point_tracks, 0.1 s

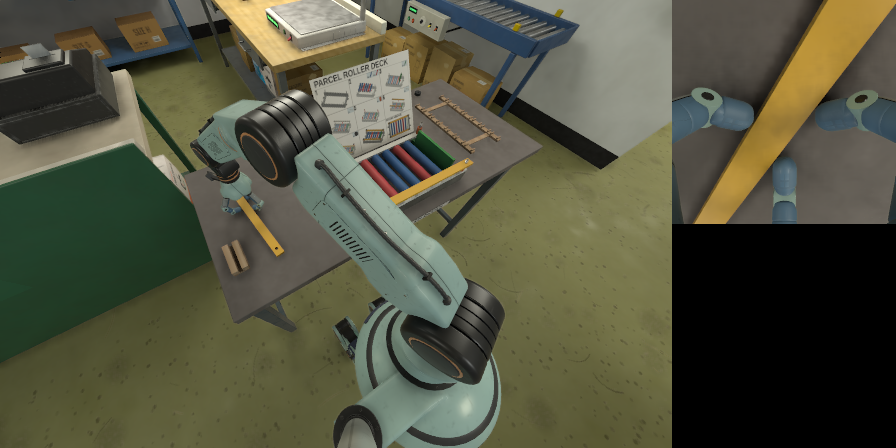R -306 -63 777, 0 50 87, 78 -55 31, 46, tips 0 -31 133, 27 16 132, -26 16 132. Base. Head -31 60. Camera 645, 0 -50 -87
0: (233.1, 182.1, 0.673)
1: (238.2, 209.9, 0.766)
2: (255.3, 200.0, 0.787)
3: (0.000, -0.031, 0.133)
4: (0.027, 0.016, 0.132)
5: (-0.026, 0.016, 0.132)
base: (0.000, 0.000, 0.000)
head: (-0.539, 1.050)

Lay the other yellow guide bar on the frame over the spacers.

0: (233.4, 182.8, 0.675)
1: (238.4, 210.4, 0.769)
2: (255.6, 200.5, 0.789)
5: (-0.027, 0.016, 0.132)
head: (-0.537, 1.050)
